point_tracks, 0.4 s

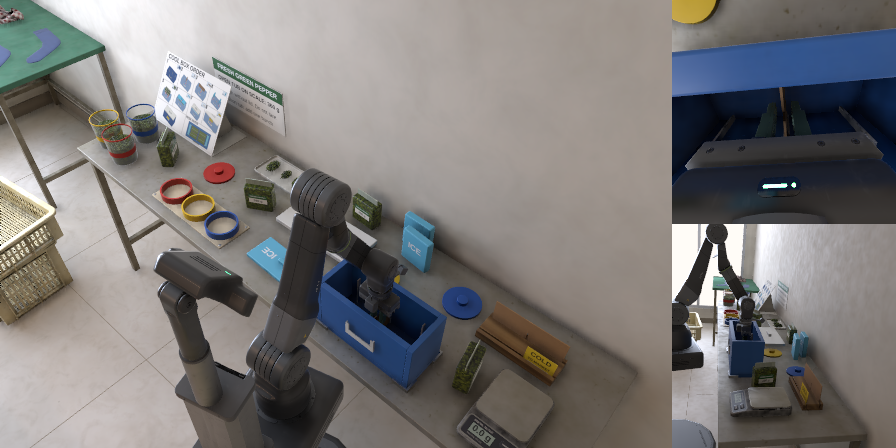R 122 270 1641, 1 70 71, 73 48 -49, 20. Base. Camera 2261, 0 -70 -71
0: (378.8, 290.5, 1.556)
1: (371.7, 312.2, 1.651)
2: (382.5, 320.0, 1.631)
base: (0.000, 0.000, 0.000)

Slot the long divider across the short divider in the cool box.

0: (381.3, 280.4, 1.523)
1: (373.8, 303.0, 1.618)
2: (384.9, 310.7, 1.599)
